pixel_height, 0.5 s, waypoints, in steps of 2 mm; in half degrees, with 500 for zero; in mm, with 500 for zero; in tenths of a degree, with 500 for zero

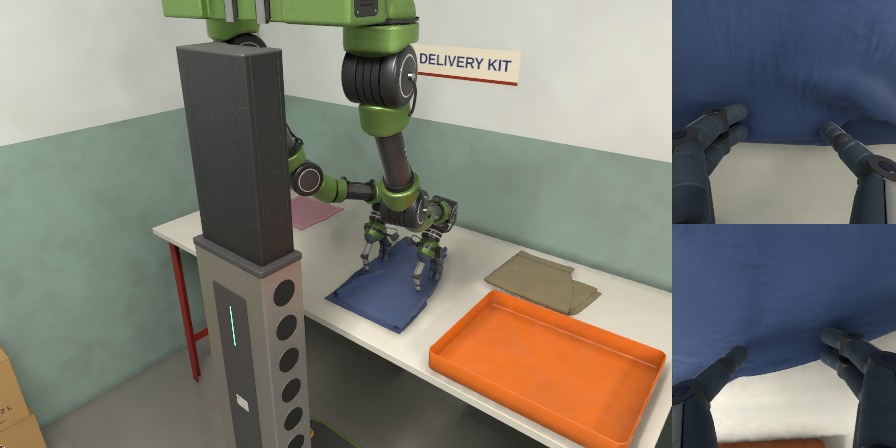R 267 871 1397, 0 100 0, 66 0 75, 71, tips 0 -45 145, 12 44 147, -12 44 147. L 114 871 1527, 0 100 1, -65 0 -76, 72, tips 0 45 146, 12 -44 147, -12 -44 147. Base. Camera 1704, -1 43 90, 100 2 0

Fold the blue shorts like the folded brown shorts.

R425283411500500501501t500500500i500500500m500500500 L374263412500500500501t500500500i500500500m500500500 B500500500
